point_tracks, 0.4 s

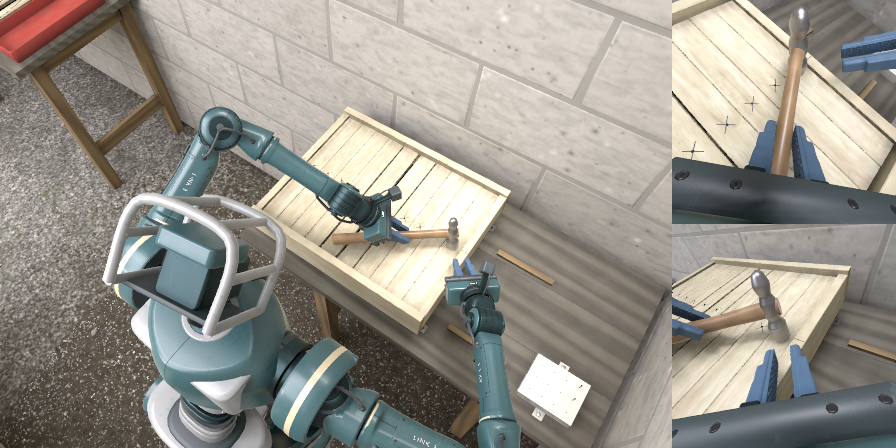R 295 95 1230, -2 -51 86, 100 -7 -2, 16. L 164 26 1276, 70 38 61, -3 86 -50, 20. Base. Camera 1287, -5 -51 -86
0: (473.2, 295.3, 1.126)
1: (453.0, 263.9, 1.230)
2: (468.6, 262.9, 1.229)
10: (369.9, 214.4, 1.203)
11: (402.5, 240.9, 1.266)
12: (402.0, 226.5, 1.286)
base: (0.000, 0.000, 0.000)

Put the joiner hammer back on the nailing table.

0: (473.1, 295.5, 1.126)
1: (452.9, 264.1, 1.230)
2: (468.4, 263.0, 1.229)
10: (366.4, 208.0, 1.188)
11: (407.3, 227.4, 1.239)
12: (407.0, 220.0, 1.249)
